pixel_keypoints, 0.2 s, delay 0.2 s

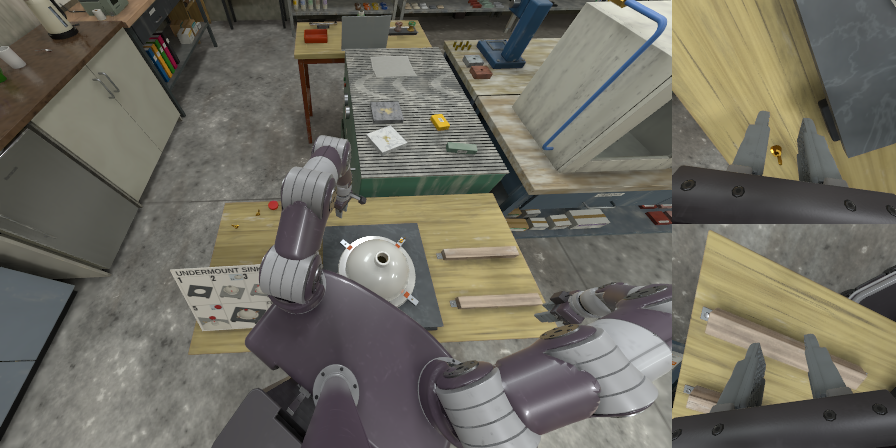R 690 292 739, 0 49 87, -79 53 -30, 42. L 25 -55 1021, 0 50 87, -52 74 -42, 31. Base. Head 34 60. Camera 941, 0 -49 -87

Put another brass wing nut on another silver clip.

R741621499708618504705642495 L496452514495483512497469515 B500500500 E500500
